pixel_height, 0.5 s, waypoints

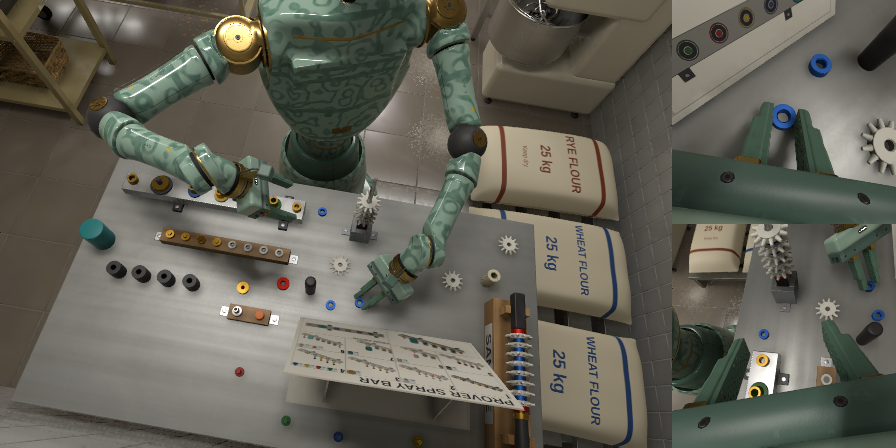R -52 800 415, 70 71 10, 14 0 -99, 70. L 131 1010 252, -61 70 -37, -51 1 86, 21. Base. Camera 1029, 6 91 41, 100 -6 0

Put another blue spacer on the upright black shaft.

R287199229 L371287079501491501479 B500500500
